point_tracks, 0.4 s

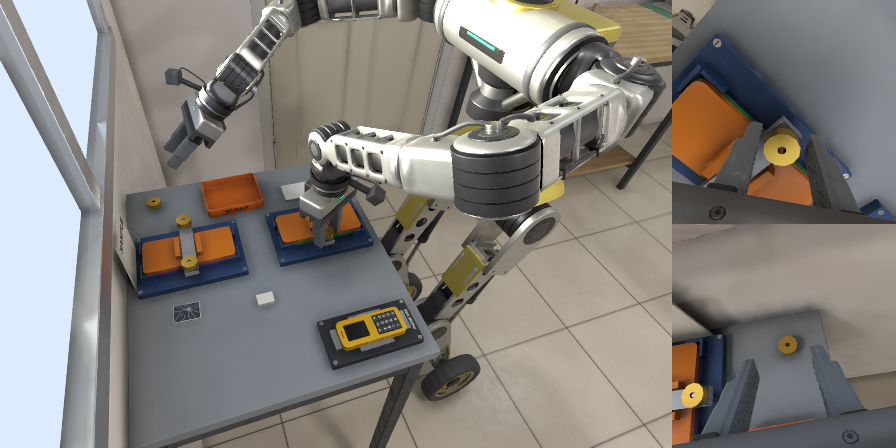R -327 -140 842, -69 65 30, -37 -68 63, 45. L -17 17 811, -6 69 72, -59 56 -58, 38. Base. Camera 650, 6 -69 -72
0: (208.1, 109.2, 0.805)
1: (174.1, 162.9, 0.821)
2: (170.0, 143.9, 0.862)
10: (328.9, 185.0, 0.725)
11: (316.9, 240.8, 0.794)
12: (334.9, 223.6, 0.828)
base: (0.000, 0.000, 0.000)

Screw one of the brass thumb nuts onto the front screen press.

0: (208.2, 109.0, 0.805)
1: (174.2, 162.7, 0.821)
2: (170.1, 143.8, 0.862)
10: (329.1, 183.2, 0.722)
11: (321.4, 241.2, 0.789)
12: (330.8, 220.4, 0.828)
